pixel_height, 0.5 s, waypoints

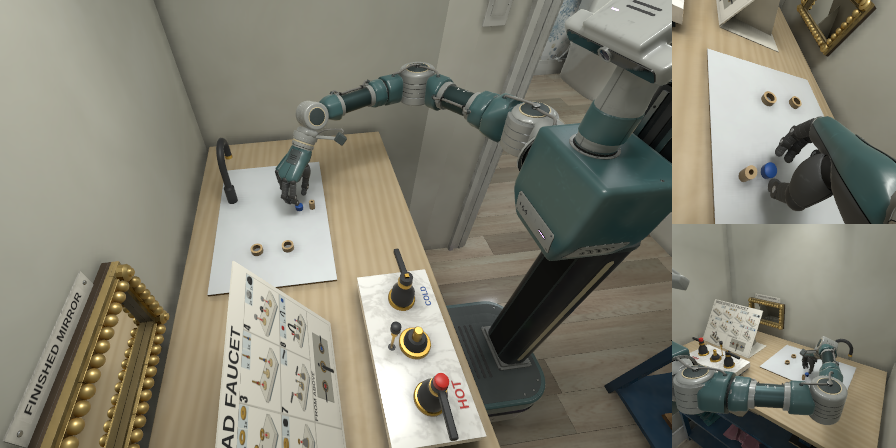R -119 663 715, -1 100 -1, -54 -2 -84, 29, tips 15 25 124, 24 69 125, 6 69 125, -10 40 66, -21 39 60. Base. Camera 717, -2 74 68, 100 2 0

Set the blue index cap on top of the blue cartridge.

R298203024500500499501t500499500i500500500m500500500r500500500l501501500 B500500500
